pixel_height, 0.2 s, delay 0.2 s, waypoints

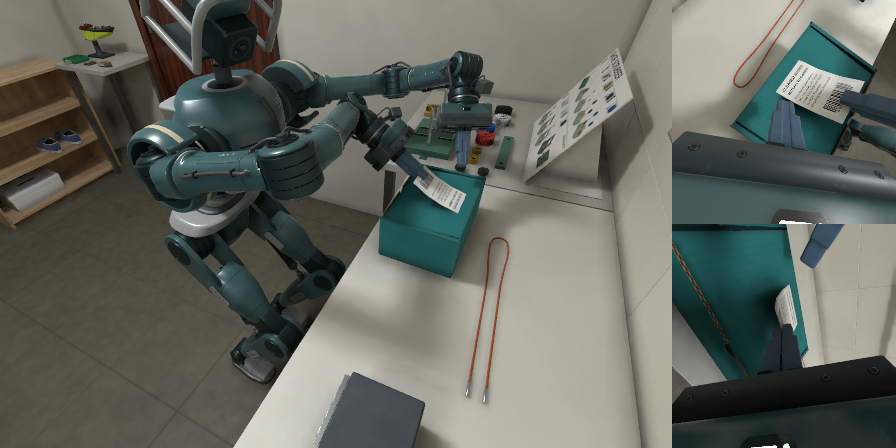R 168 430 667, 72 57 -38, 50 -82 -28, 0. L 264 415 698, -6 75 -66, -100 -1 9, 0. Base. Camera 582, -3 64 76, 100 4 0

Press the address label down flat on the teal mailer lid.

R415183125500500500500 L456177151500500500500 B500500500
